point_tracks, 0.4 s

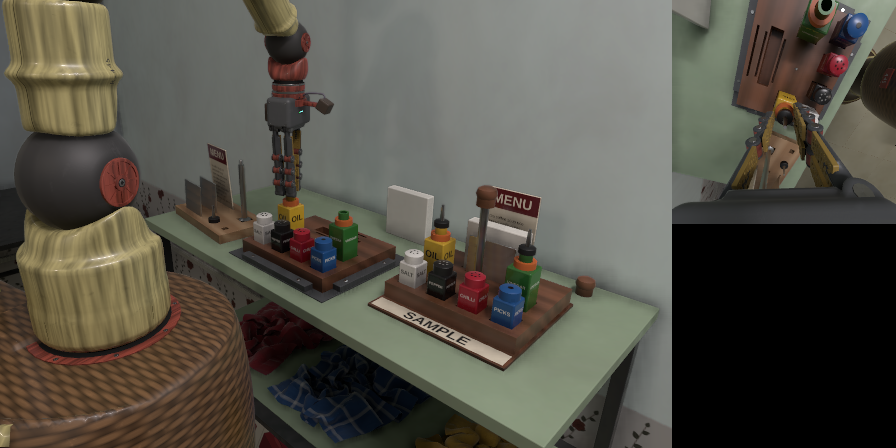R -94 -84 1066, -1 93 37, -40 34 -85, 31. Base. Camera 460, 1 -93 -37
0: (288.4, 124.8, 1.021)
1: (295.5, 179.4, 1.088)
2: (283.7, 186.1, 1.044)
base: (0.000, 0.000, 0.000)

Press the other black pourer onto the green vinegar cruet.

0: (288.3, 123.3, 1.020)
1: (296.0, 177.7, 1.089)
2: (282.9, 185.1, 1.040)
